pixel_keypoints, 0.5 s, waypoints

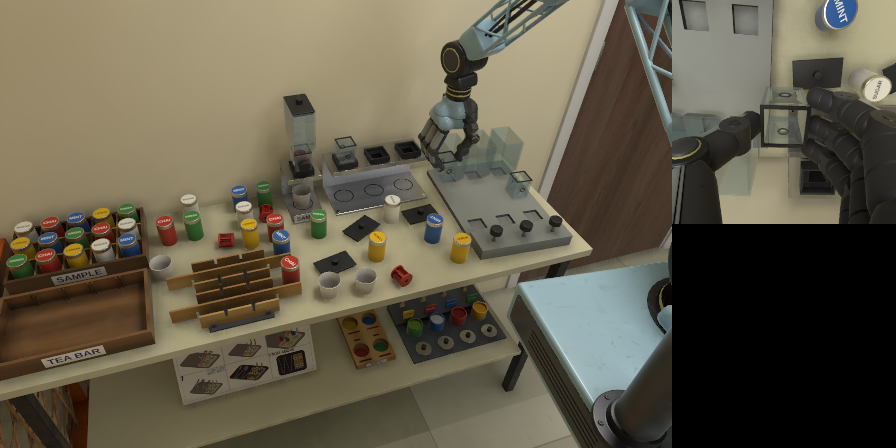R 297 -181 1386, 0 75 66, -97 17 -19, 43, tips 0 -34 175, 30 30 178, 0 33 178, -30 31 178. Base. Camera 962, 1 -75 -66

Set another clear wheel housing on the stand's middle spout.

R567312478572372479555376480t500508498i500495499m500493499r500495499 B500500500
